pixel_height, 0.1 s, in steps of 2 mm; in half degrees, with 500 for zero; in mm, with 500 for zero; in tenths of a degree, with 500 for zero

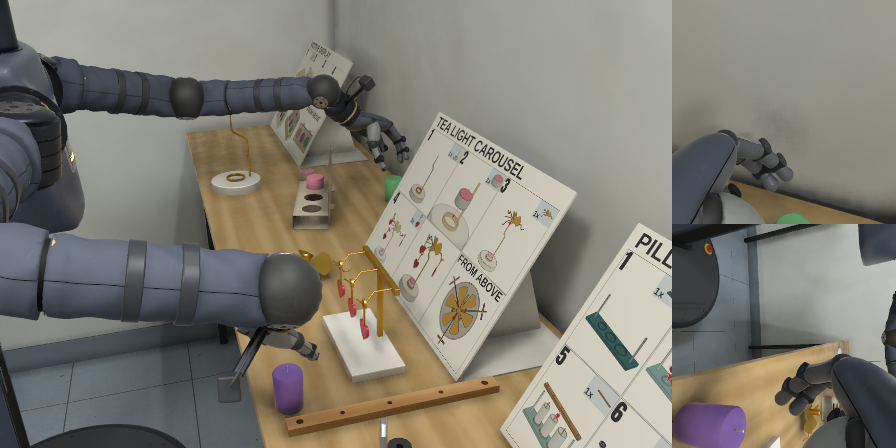R -72 477 685, 38 79 49, -79 0 62, 60, tips 15 9 124, 24 84 126, 6 84 125, -10 40 66, -21 39 60. L 117 477 1381, 39 87 -31, -61 0 -79, 61, tips 15 -9 124, 24 -84 125, 6 -85 125, -10 -40 66, -21 -39 60. Base. Camera 1355, -1 42 91, 100 2 0

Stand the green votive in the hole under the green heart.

R287341439500500500501t500499500i500500500m500500500l500500500 L392166430500500500494t500494500i500502500m500502500r500500499l500500499 B500500500
